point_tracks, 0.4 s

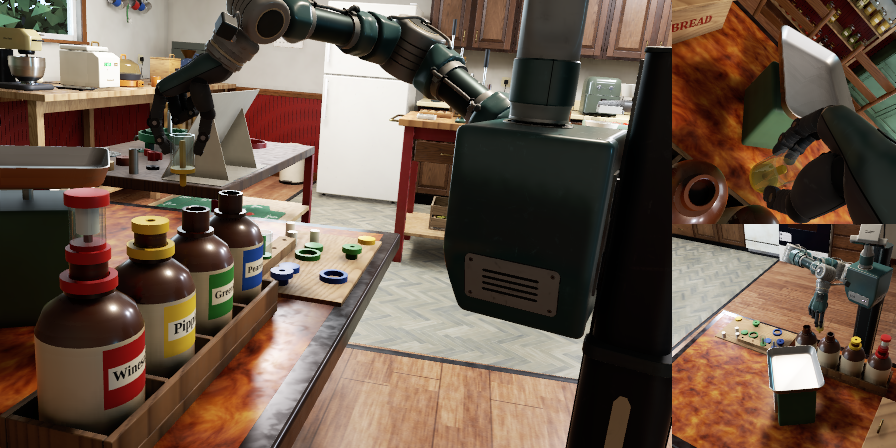R -227 -117 917, -6 96 26, -99 -8 7, 29, tips 15 24 125, 24 69 126, 6 68 125, -10 43 56, -22 42 51. Base. Camera 1202, 7 -96 -25
0: (181.5, 60.3, 0.886)
1: (198.3, 145.2, 0.916)
2: (165.6, 142.8, 0.919)
3: (0.015, 0.024, 0.125)
4: (0.024, 0.069, 0.126)
5: (0.006, 0.068, 0.125)
6: (-0.010, 0.043, 0.056)
7: (-0.022, 0.042, 0.051)
base: (0.000, 0.000, 0.000)

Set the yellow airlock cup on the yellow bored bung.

0: (155.0, 51.2, 0.780)
1: (169.9, 146.8, 0.813)
2: (142.7, 145.6, 0.809)
3: (0.016, 0.034, 0.123)
4: (0.023, 0.063, 0.125)
5: (0.006, 0.064, 0.124)
6: (-0.011, 0.043, 0.055)
7: (-0.021, 0.041, 0.051)
